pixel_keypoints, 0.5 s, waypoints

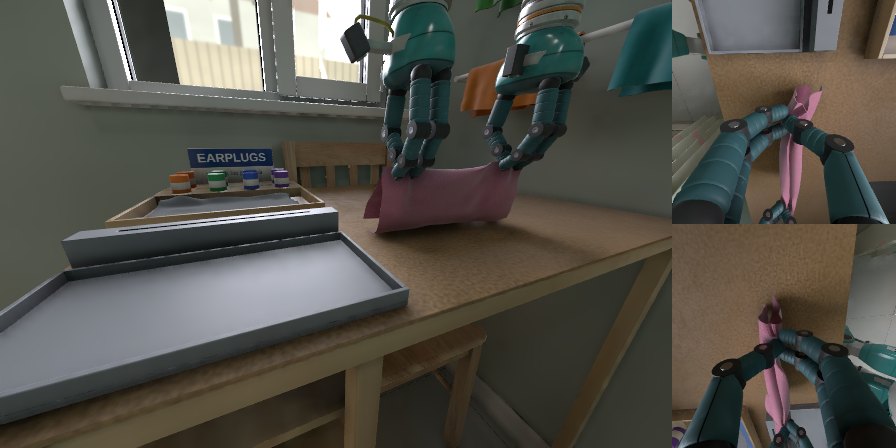R 255 -93 325, -1 94 33, 30 32 -90, 0, tips 0 -8 144, 12 3 146, -12 1 146. L 85 -72 275, 1 95 32, -30 -30 91, 0, tips 0 7 145, 12 -3 147, -12 -3 147. Base. Head -19 19. Camera 123, 0 -95 -32

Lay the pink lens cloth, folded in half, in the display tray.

R660186514633340515648337504t500517491i500487493m500486493 L538149488529337491537334491t500481490i500516492m500515493 E501500
